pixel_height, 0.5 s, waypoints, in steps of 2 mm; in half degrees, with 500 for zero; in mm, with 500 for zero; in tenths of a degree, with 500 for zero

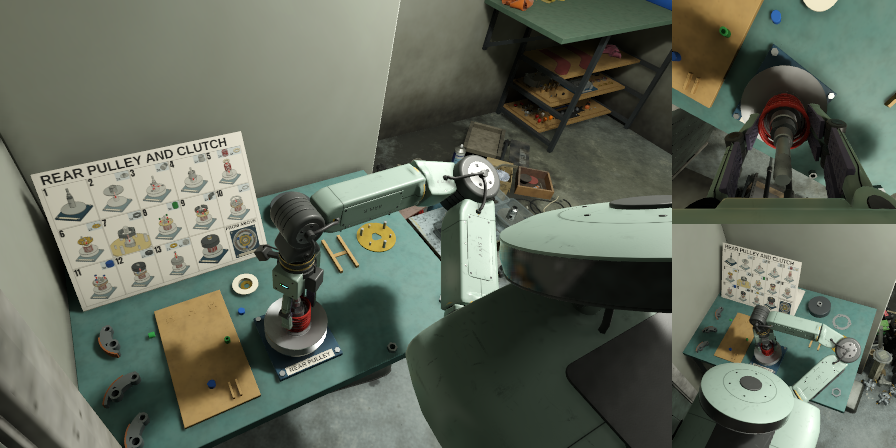R -25 750 506, 0 100 -1, 47 1 88, 57. Base. Camera 1699, 5 71 71, 100 -7 0

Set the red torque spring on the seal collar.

R295309471500500500494
